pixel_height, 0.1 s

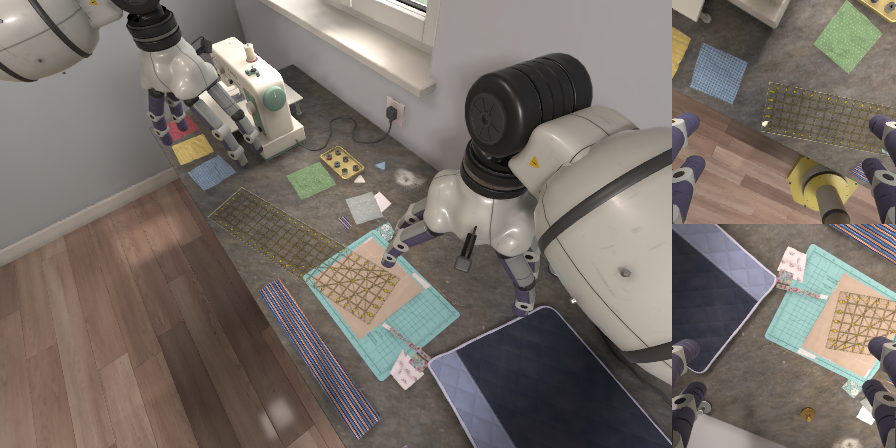R 172 556 297, 0 100 0, -90 0 44, 202, tips 29 -117 235, 29 116 235, -29 116 235, -29 -116 235. L -351 514 646, 0 100 0, 90 0 -44, 202, tips 29 117 235, 29 -117 235, -29 -117 235, -29 117 235. Camera 758, -7 80 59, 100 8 0

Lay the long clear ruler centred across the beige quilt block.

R457267201500500500500t500506500i500493500m500493500r500507500 L209141243500499500500t500494500i500506500m500506500r500494500
